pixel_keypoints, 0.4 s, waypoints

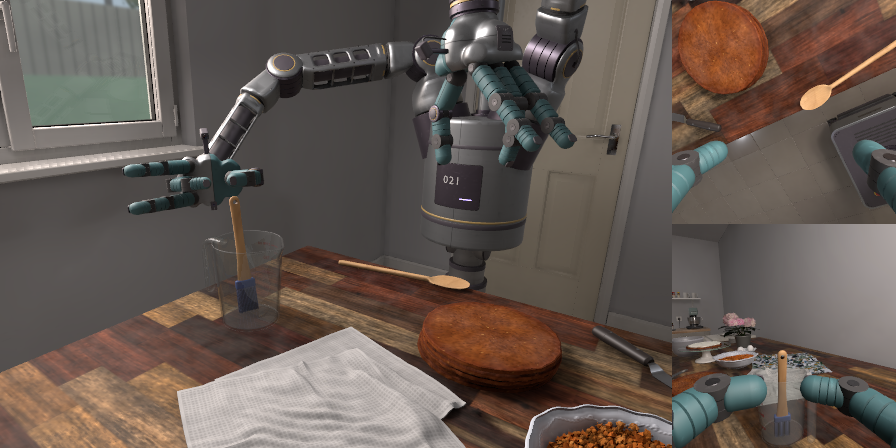R -239 -86 944, 37 11 -92, -93 13 -35, 32, tips 0 -31 208, 37 164 207, 0 28 211, -37 164 207. L 257 -134 846, 6 98 17, -43 -12 89, 137, tips 0 91 232, 37 -160 210, 0 -75 234, -37 -160 210. Camera 1251, 1 -96 -29

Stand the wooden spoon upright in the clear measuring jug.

R375430508396429511368433508t500500500i500500500m500500500r500500500 L594328566582419549605423581t500485500i500496497m500520500r500496497
